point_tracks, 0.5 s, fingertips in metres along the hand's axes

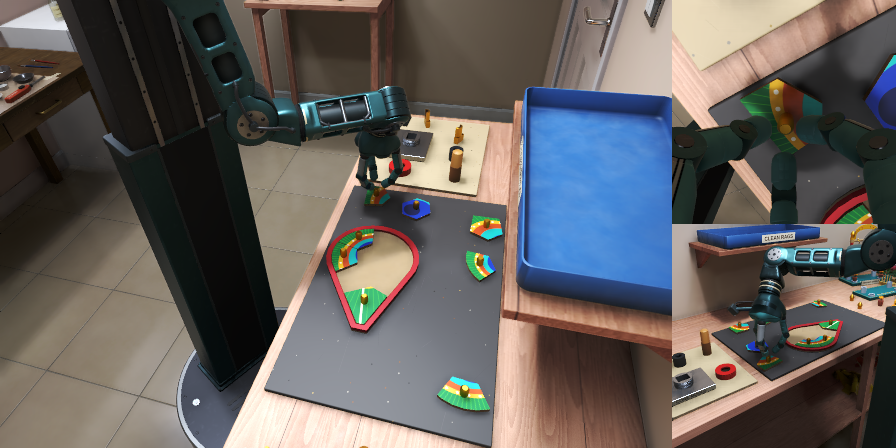R 93 -101 1115, 4 71 70, 25 68 -70, 21, tips 0 -19 152, 16 9 153, -16 9 152. Base. Camera 723, -6 -75 -66
0: (376.7, 135.7, 1.030)
1: (372.9, 173.9, 1.129)
2: (378.3, 184.8, 1.100)
3 thumb: (0.000, -0.019, 0.152)
4 index: (0.016, 0.009, 0.153)
5 middle: (-0.016, 0.009, 0.152)
base: (0.000, 0.000, 0.000)

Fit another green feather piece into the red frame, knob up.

0: (376.1, 145.2, 1.045)
1: (373.2, 182.5, 1.143)
2: (378.2, 192.4, 1.117)
3 thumb: (0.000, -0.016, 0.152)
4 index: (0.013, 0.007, 0.153)
5 middle: (-0.014, 0.008, 0.152)
